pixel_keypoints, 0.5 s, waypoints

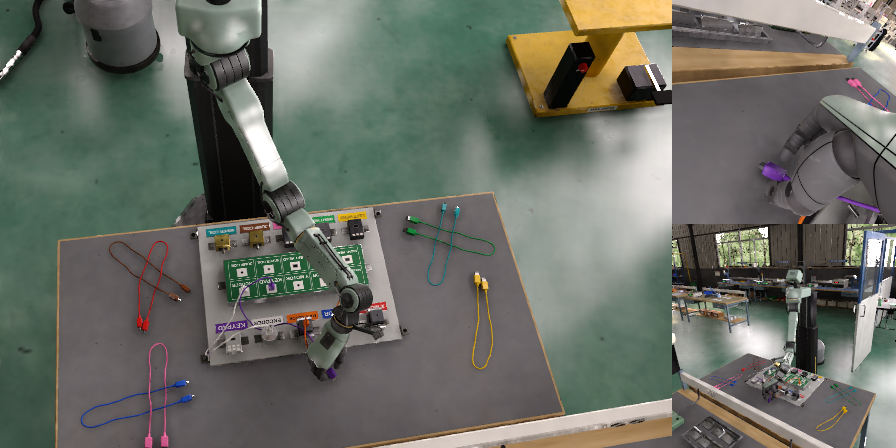R -16 412 1975, 4 59 81, -74 56 -38, 16, tips 20 32 149, 20 80 150, 8 53 90, -14 48 80. Base. Camera 2754, 8 -48 -87

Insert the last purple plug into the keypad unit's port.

R491691505497714503490723505t500500500i500500500m500500500r500500500 B500500500
